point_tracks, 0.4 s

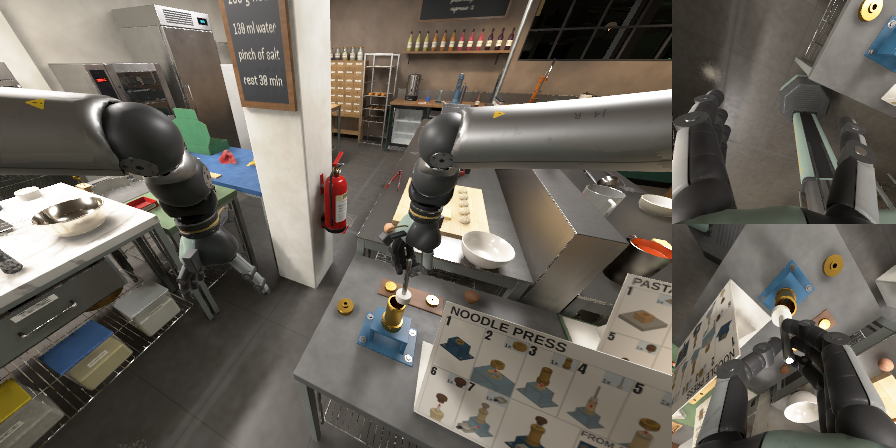R 174 103 527, 1 81 58, -46 -52 72, 7, tips 0 -11 144, 23 7 146, 0 14 147, -23 6 146. L -221 125 455, 0 81 59, 100 5 -7, 126, tips 0 76 145, 23 -74 147, 0 -74 147, -23 -74 147. Base. Camera 714, 0 -81 -59
0: (419.7, 225.7, 0.457)
1: (412.9, 270.7, 0.517)
2: (404.8, 263.0, 0.537)
3: (0.000, -0.011, 0.144)
4: (0.023, 0.007, 0.146)
5: (0.000, 0.014, 0.147)
6: (-0.023, 0.006, 0.146)
10: (206.5, 239.7, 0.384)
11: (261.5, 287.3, 0.450)
12: (192.1, 282.3, 0.460)
13: (0.000, 0.076, 0.145)
14: (0.023, -0.074, 0.147)
15: (0.000, -0.074, 0.147)
16: (-0.023, -0.074, 0.147)
base: (0.000, 0.000, 0.000)

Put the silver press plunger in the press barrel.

0: (414.2, 227.2, 0.461)
1: (406.9, 270.4, 0.524)
2: (401.2, 264.8, 0.538)
3: (0.000, -0.006, 0.143)
5: (0.000, 0.008, 0.145)
10: (206.4, 239.6, 0.384)
11: (261.5, 287.2, 0.450)
12: (192.1, 282.3, 0.460)
